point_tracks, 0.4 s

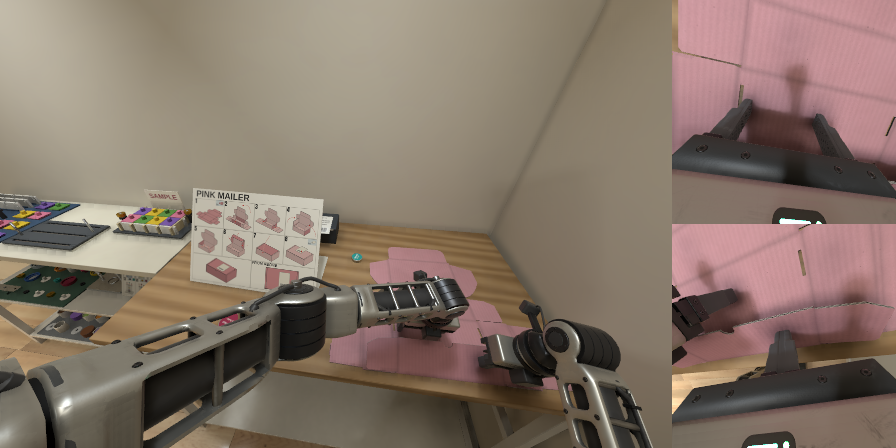R 330 305 494, -13 61 78, 98 22 -1, 0. L 215 274 585, 3 64 77, 99 7 -10, 85. Base. Camera 574, 0 -82 -57
0: (528.9, 352.9, 0.400)
1: (480.3, 360.2, 0.494)
2: (489.2, 362.3, 0.494)
10: (431.1, 312.5, 0.492)
11: (438.3, 330.2, 0.579)
12: (396.8, 325.5, 0.590)
base: (0.000, 0.000, 0.000)

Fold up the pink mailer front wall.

0: (519.0, 353.1, 0.424)
1: (474.6, 360.5, 0.517)
2: (483.2, 362.5, 0.517)
10: (428.5, 316.6, 0.502)
11: (436.2, 334.3, 0.588)
12: (395.4, 329.4, 0.599)
